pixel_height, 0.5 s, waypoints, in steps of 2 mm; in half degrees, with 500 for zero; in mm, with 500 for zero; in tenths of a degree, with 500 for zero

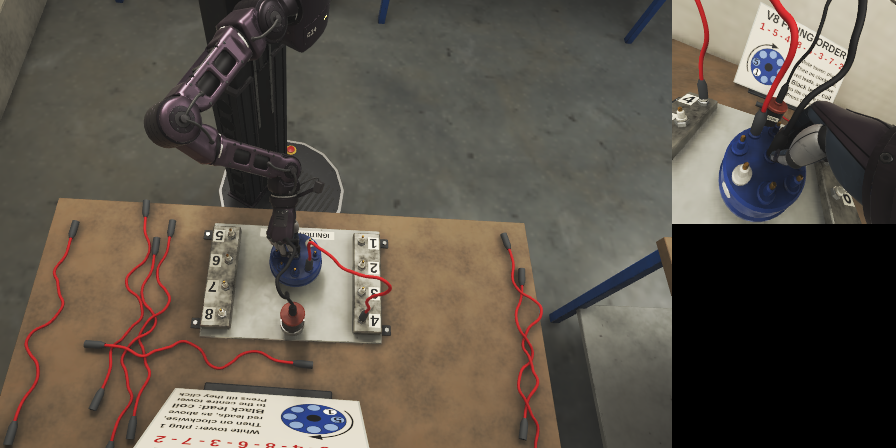R -6 1108 473, 27 94 -21, -28 -14 -95, 10, tips 11 27 106, 18 52 108, 3 47 106, -8 33 56, -18 33 50. Base. Camera 2069, 7 90 44, 100 -8 0

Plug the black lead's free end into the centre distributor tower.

R295250476501500500490t501526492i499491498m501490496r500500499l500500500 B500500500
